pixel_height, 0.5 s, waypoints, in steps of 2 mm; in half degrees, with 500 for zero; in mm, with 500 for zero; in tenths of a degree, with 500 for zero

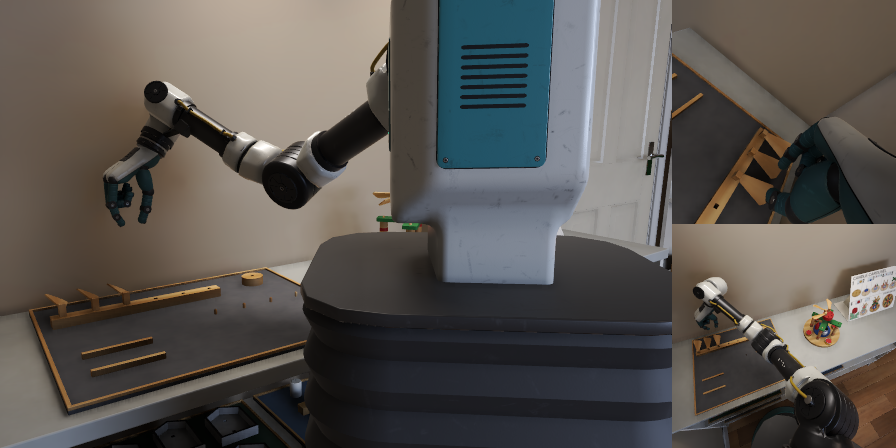R -396 197 1026, 2 100 0, -78 2 -62, 13, tips 15 27 124, 15 66 125, 7 43 74, -10 40 66, -21 39 60. Base. Camera 1205, 0 20 98, 100 0 0

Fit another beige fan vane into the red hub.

R123286439497507501501t500500500i500500500m500500499r500500500l501500500
